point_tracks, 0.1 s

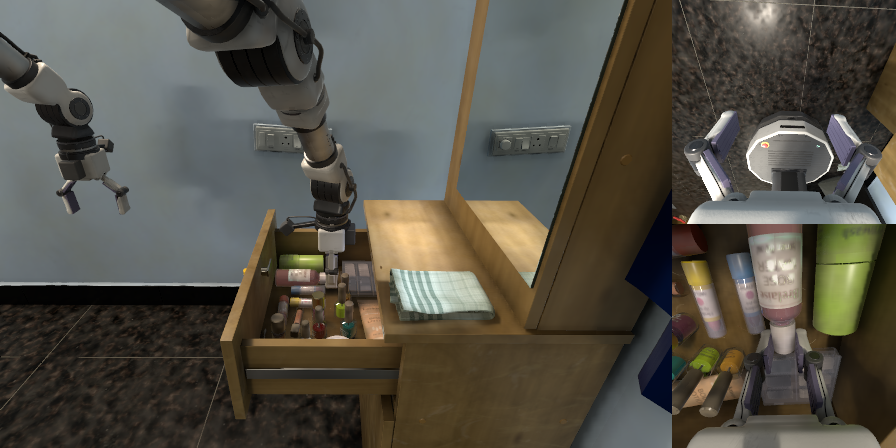R -9 115 793, -1 88 48, 3 -48 88, 23. L -506 -25 783, -1 88 47, 100 1 0, 96. Camera 1009, 1 -88 -48
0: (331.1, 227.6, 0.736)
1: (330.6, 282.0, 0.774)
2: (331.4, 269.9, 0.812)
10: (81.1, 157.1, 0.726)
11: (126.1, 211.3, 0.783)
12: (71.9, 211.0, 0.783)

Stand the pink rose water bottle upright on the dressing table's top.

0: (331.0, 225.7, 0.733)
1: (330.9, 277.0, 0.782)
2: (331.2, 271.4, 0.800)
10: (80.9, 157.0, 0.726)
11: (126.1, 211.3, 0.783)
12: (71.8, 211.0, 0.783)
